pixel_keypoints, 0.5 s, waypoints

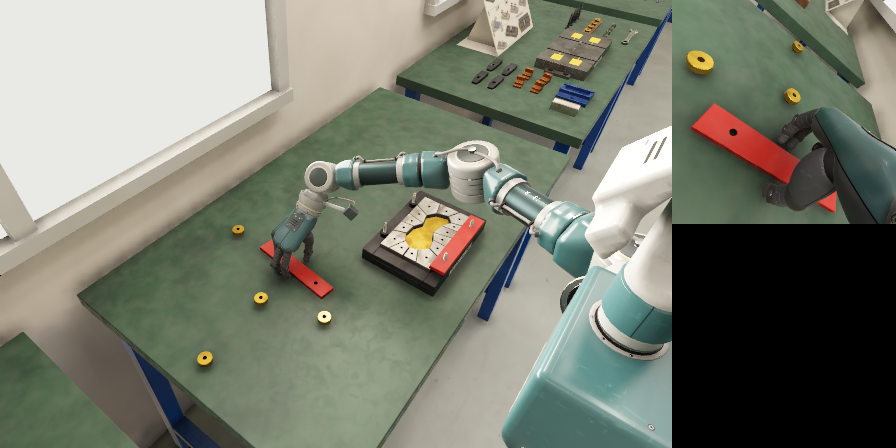R -95 96 1114, -4 73 68, -70 47 -54, 53, tips 16 13 125, 24 80 126, 6 81 126, -10 40 66, -22 39 59. Base. Camera 1696, 2 -72 -69

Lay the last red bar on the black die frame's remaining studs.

R458505501468551497450569505t499508500i500489500m500491500r500500500l500500500 B500500500
